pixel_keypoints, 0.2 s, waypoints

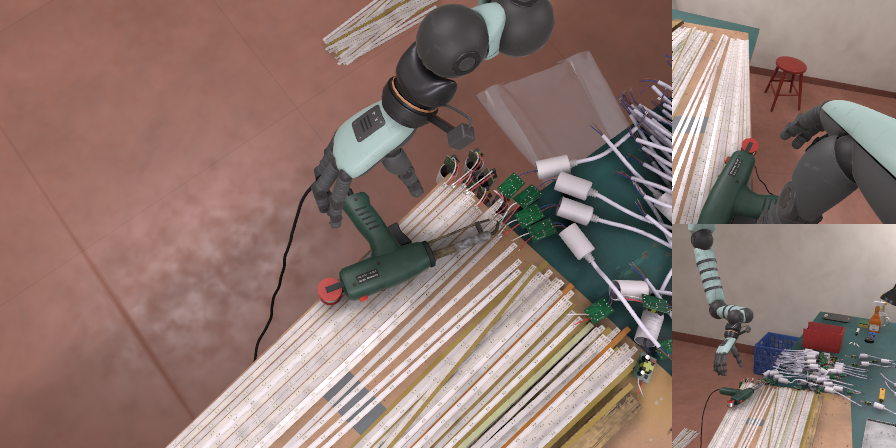R 47 -28 1056, 14 58 80, -96 29 -4, 92, tips 15 -7 125, 25 100 125, 5 100 125, -16 100 122, -39 98 105. Base. Camera 1139, -1 -28 -96

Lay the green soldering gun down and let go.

done
